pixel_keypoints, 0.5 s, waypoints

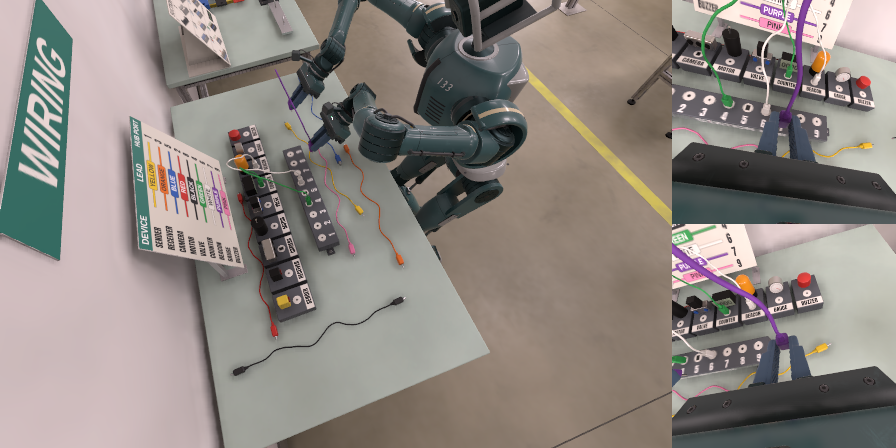R -144 -410 1096, -64 57 52, -35 -82 46, 15. L -69 -251 1021, -70 53 48, -33 -83 44, 15. Base. Camera 1740, -5 -47 -88

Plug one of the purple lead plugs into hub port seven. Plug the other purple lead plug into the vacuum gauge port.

R447295495427339497426334491 L496348509469383504471390511 B500500500
